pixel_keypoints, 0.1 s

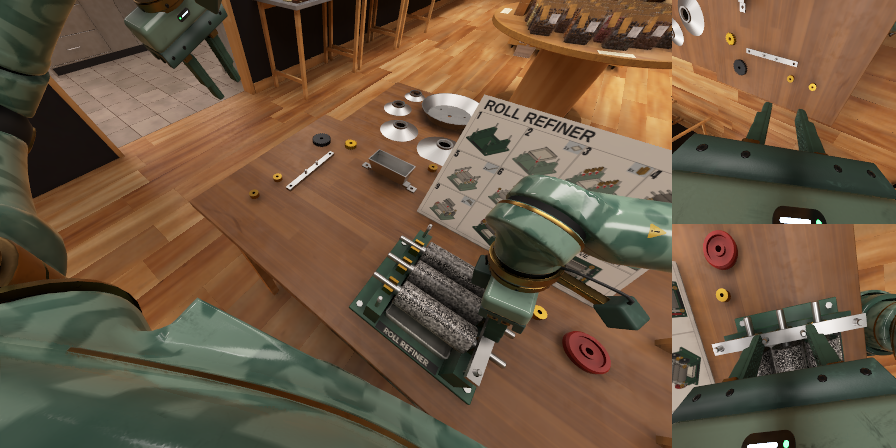R 261 146 359, 27 72 64, -62 64 -46, 59. L -195 -247 390, 14 27 95, -60 79 -13, 34. Base. Camera 1320, 0 -58 -82

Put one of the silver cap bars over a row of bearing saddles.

R679570507666609499653662512 L328160500 B500500500
